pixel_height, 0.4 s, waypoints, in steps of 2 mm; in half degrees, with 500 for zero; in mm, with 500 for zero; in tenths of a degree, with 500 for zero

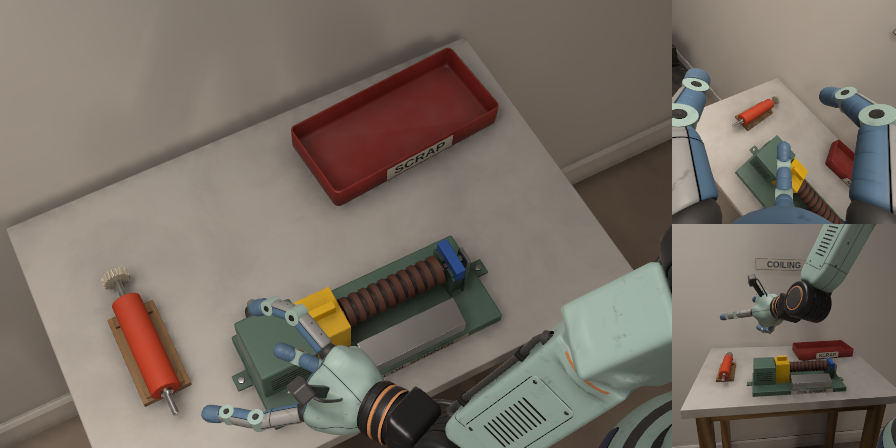R -91 1004 391, -80 29 52, 55 2 83, 107, tips 0 -86 145, 43 25 147, -43 25 147. Base. Camera 2109, -1 88 48, 100 1 0

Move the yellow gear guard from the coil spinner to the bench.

R263334550502499488499i499500500m501500500 B500500500
